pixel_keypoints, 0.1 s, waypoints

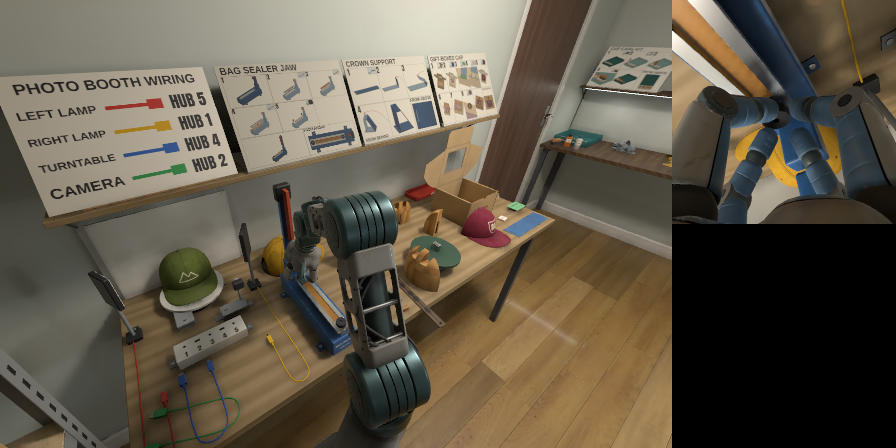R -117 155 920, -20 61 77, -71 -63 31, 24, tips 0 -20 156, 21 0 157, 0 22 158, -22 0 157. Base. Head -52 33. Camera 751, 0 -84 -55

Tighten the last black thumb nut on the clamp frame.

R466542503459583491463562513t500497502i501500500m500501500r500500500 B500500500 E500501
